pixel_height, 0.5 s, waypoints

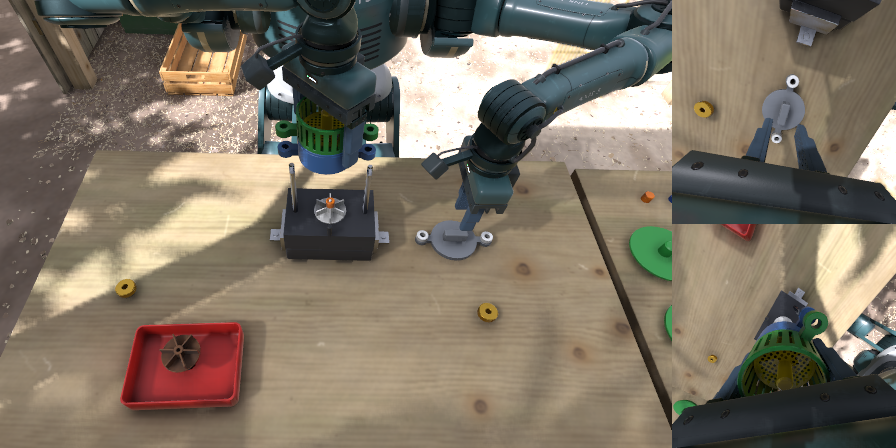R -3 408 430, -1 100 0, -69 0 72, 78. L 221 560 425, -1 100 1, -2 -1 100, 32. Base. Camera 640, 2 81 58, 100 -2 0

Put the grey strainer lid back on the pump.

R330145221500500499490 L460220058500503500500
